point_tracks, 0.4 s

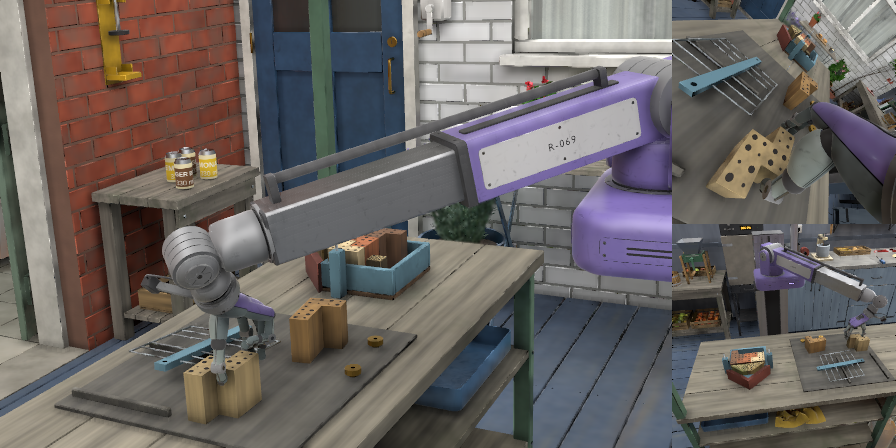R -143 207 1444, 5 96 27, 47 -27 84, 79, tips 15 0 122, 24 94 122, 7 94 123, -9 31 78, -18 32 70. Base. Camera 674, -5 -96 -28
0: (232.6, 285.7, 1.411)
1: (220.2, 374.7, 1.403)
2: (256.7, 349.0, 1.486)
3: (0.015, 0.000, 0.122)
4: (0.024, 0.094, 0.122)
5: (0.007, 0.094, 0.123)
6: (-0.009, 0.031, 0.078)
7: (-0.018, 0.032, 0.070)
base: (0.000, 0.000, 0.000)

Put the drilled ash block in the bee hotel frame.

0: (233.1, 289.5, 1.412)
1: (220.9, 378.3, 1.404)
2: (257.0, 352.8, 1.487)
3: (0.015, 0.002, 0.122)
4: (0.024, 0.093, 0.122)
5: (0.006, 0.094, 0.123)
6: (-0.009, 0.031, 0.077)
7: (-0.018, 0.033, 0.071)
